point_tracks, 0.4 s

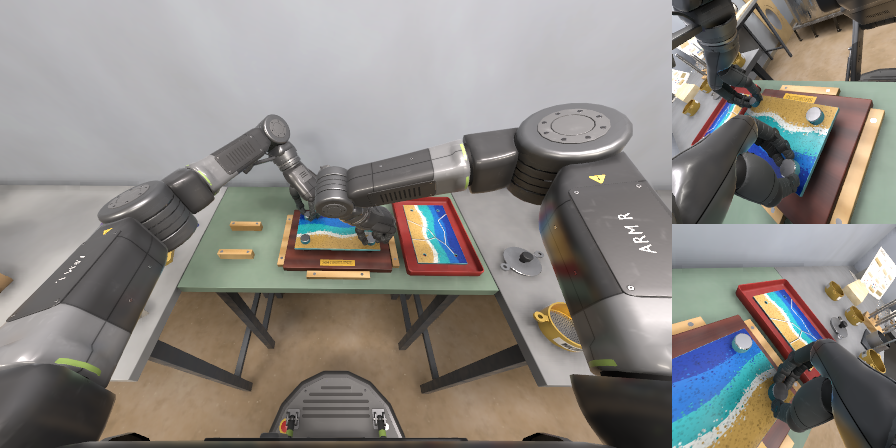R 90 37 574, 0 66 75, 93 -27 24, 17, tips 13 31 124, 24 62 125, 7 63 125, -10 42 56, -22 42 51. L -79 -30 632, 1 66 75, -80 -44 40, 16, tips 16 -31 124, 23 -62 125, 6 -62 125, -10 -42 56, -22 -42 51. Base. Head 0 46. Camera 521, 0 -66 -75
0: (376.4, 203.2, 0.485)
1: (363.4, 239.4, 0.570)
2: (376.3, 235.4, 0.579)
3: (0.013, 0.031, 0.124)
4: (0.024, 0.062, 0.125)
5: (0.007, 0.063, 0.125)
6: (-0.010, 0.042, 0.056)
7: (-0.022, 0.042, 0.051)
10: (302.2, 177.7, 0.542)
11: (302.3, 209.6, 0.639)
12: (312.1, 215.1, 0.624)
13: (0.016, -0.031, 0.124)
14: (0.023, -0.062, 0.125)
15: (0.006, -0.062, 0.125)
16: (-0.010, -0.042, 0.056)
17: (-0.022, -0.042, 0.051)
base: (0.000, 0.000, 0.000)
head: (0.000, 0.806)

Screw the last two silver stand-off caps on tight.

0: (376.1, 203.2, 0.485)
1: (365.9, 238.3, 0.572)
2: (373.8, 236.6, 0.576)
3: (0.020, 0.051, 0.118)
4: (0.021, 0.052, 0.122)
5: (0.006, 0.053, 0.121)
6: (-0.010, 0.043, 0.056)
7: (-0.021, 0.041, 0.052)
10: (302.2, 177.7, 0.542)
11: (304.6, 210.7, 0.636)
12: (309.8, 214.4, 0.627)
13: (0.016, -0.052, 0.116)
14: (0.022, -0.052, 0.122)
15: (0.006, -0.052, 0.121)
16: (-0.011, -0.042, 0.056)
17: (-0.021, -0.042, 0.051)
